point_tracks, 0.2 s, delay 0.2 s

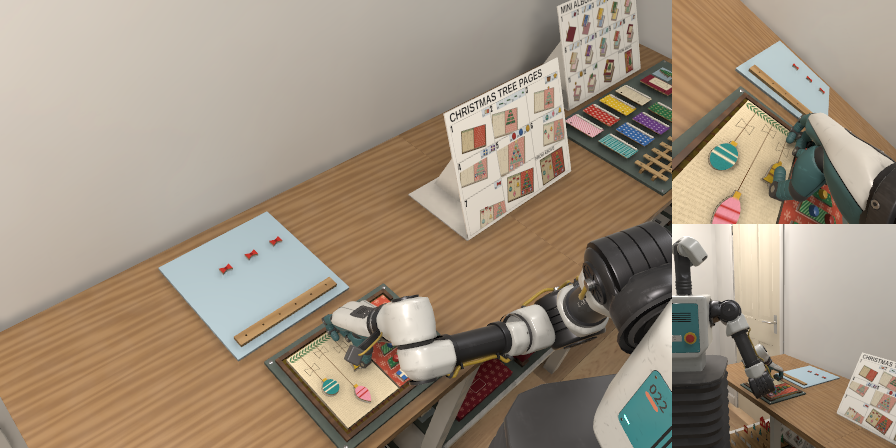R 18 235 1161, -9 70 71, -67 -57 48, 24, tips 16 20 107, 17 74 108, 6 43 74, -10 40 66, -22 39 59. Base. Camera 1008, 9 -70 -71
0: (351.6, 310.1, 1.076)
1: (352.9, 356.8, 1.150)
2: (336.8, 341.2, 1.171)
3: (0.016, 0.020, 0.107)
4: (0.017, 0.074, 0.108)
5: (0.006, 0.043, 0.074)
6: (-0.010, 0.040, 0.066)
7: (-0.022, 0.039, 0.059)
base: (0.000, 0.000, 0.000)

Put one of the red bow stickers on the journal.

0: (335.4, 281.4, 1.065)
1: (335.5, 328.4, 1.142)
2: (323.5, 316.7, 1.158)
3: (0.017, 0.026, 0.106)
4: (0.018, 0.065, 0.108)
5: (0.006, 0.043, 0.075)
6: (-0.010, 0.040, 0.067)
7: (-0.021, 0.039, 0.060)
